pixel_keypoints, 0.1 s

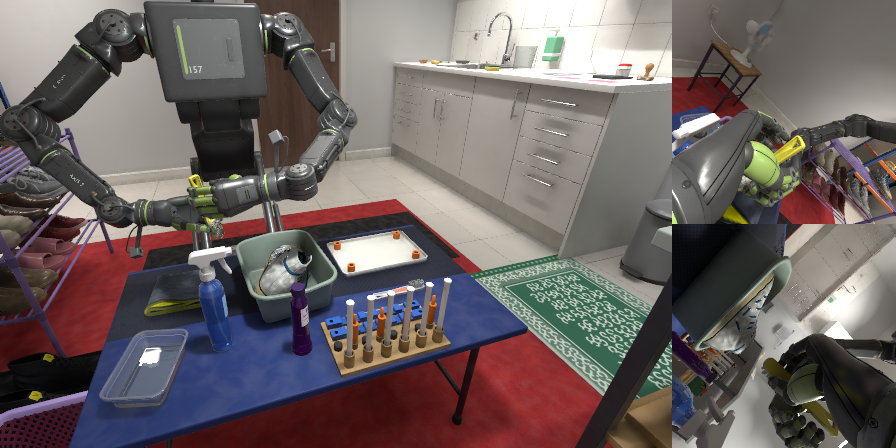R -295 1 810, 87 19 -46, 49 -22 84, 14, tips 24 35 123, 22 66 126, 5 62 125, -12 57 120, -27 59 109. L -295 -81 766, -84 -11 54, 52 -43 74, 42, tips 15 -18 124, 21 -75 126, 4 -76 126, -12 -76 121, -27 -78 109. Base. Camera 631, 0 -88 -47

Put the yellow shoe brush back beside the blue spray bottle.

R342486500371500507379498493t497538479i498471487m500491497r500493497l500500500 L402450492376440491355454499t500500500i500500500m500500500r500500500l500500500 B500500500
